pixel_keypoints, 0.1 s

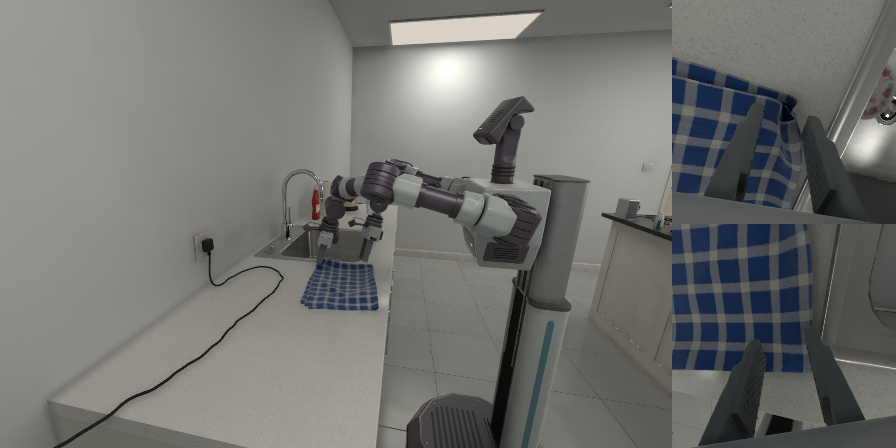R 105 140 1166, -26 96 8, -14 -13 98, 36. L -64 138 1155, -26 87 42, 8 -41 91, 36. Camera 1387, 1 -97 -26

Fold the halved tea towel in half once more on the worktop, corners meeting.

R534499488527546487525541488 L490500488484535488483546488
